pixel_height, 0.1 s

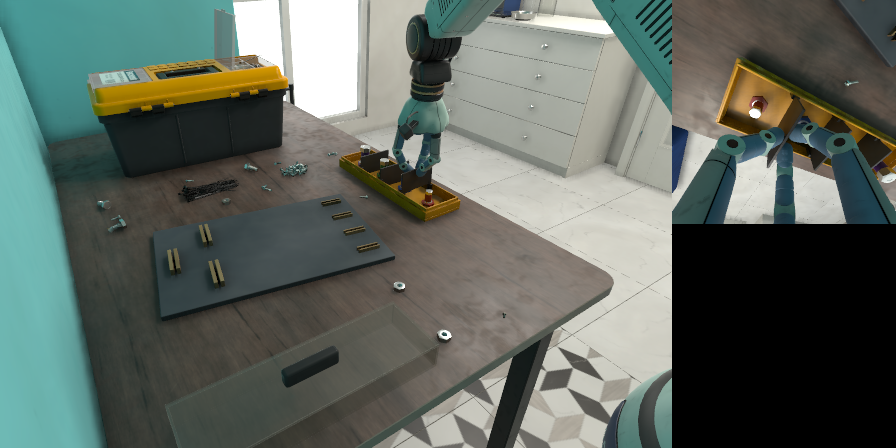R 161 379 815, -1 100 7, -50 -7 86, 8, tips 0 -8 146, 12 7 147, -11 8 146. Base. Camera 453, -1 53 85, 100 1 0

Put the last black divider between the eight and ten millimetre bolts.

R416168073500500500492t500503498i500498500m501497499
